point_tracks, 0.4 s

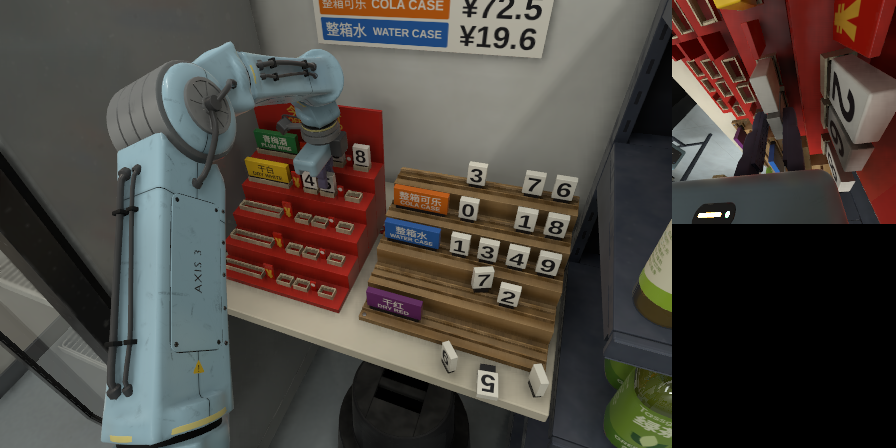R -16 -94 852, 12 72 69, 40 -67 63, 18. Base. Camera 678, -11 -72 -69
0: (318.1, 119.2, 0.770)
1: (322.8, 179.9, 0.840)
2: (330.9, 168.2, 0.864)
base: (0.000, 0.000, 0.000)

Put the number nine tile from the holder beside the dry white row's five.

0: (318.0, 117.7, 0.768)
1: (321.7, 180.0, 0.836)
2: (331.6, 165.7, 0.865)
